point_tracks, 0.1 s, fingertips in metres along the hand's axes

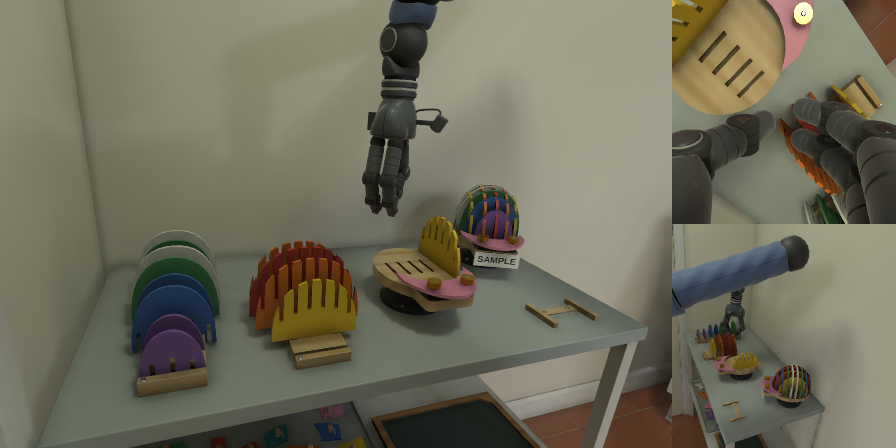R 94 -41 732, -6 96 27, -46 22 -86, 14, tips 0 -19 176, 15 17 178, -15 18 178. Camera 1216, 5 -95 -32
0: (393.8, 132.2, 0.699)
1: (390.5, 198.9, 0.746)
2: (383.8, 202.0, 0.717)
3 thumb: (0.000, -0.019, 0.176)
4 index: (0.015, 0.017, 0.178)
5 middle: (-0.015, 0.018, 0.178)

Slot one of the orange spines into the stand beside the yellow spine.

0: (361.6, 138.9, 0.669)
1: (357.6, 207.5, 0.718)
2: (355.1, 212.0, 0.686)
4 index: (0.015, 0.018, 0.178)
5 middle: (-0.015, 0.017, 0.178)
